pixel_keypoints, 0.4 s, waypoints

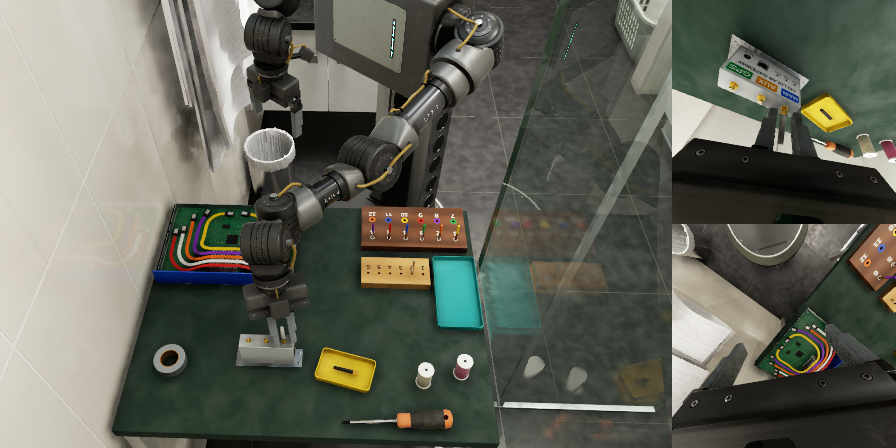R -129 -229 1277, 0 63 77, 75 51 -42, 110. L -98 214 1102, 11 87 48, 96 -21 17, 20. Camera 1077, 0 -63 -77

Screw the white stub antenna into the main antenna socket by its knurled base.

R436274500 L432590499456659503436673499
